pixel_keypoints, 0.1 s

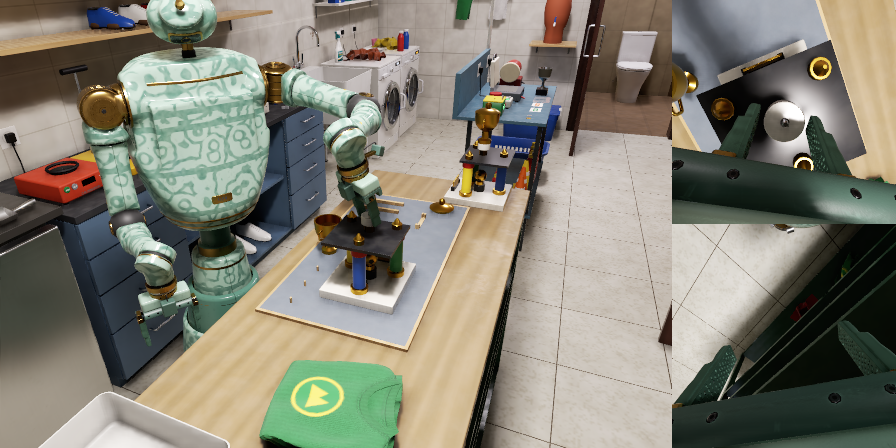R -403 266 1189, 3 88 46, 86 -26 44, 110. L 78 -19 1141, 28 76 58, 52 39 -76, 50. Base. Camera 1581, -3 -89 -46

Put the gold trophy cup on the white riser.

R328599500 L518412492540484493523468493 B500500500
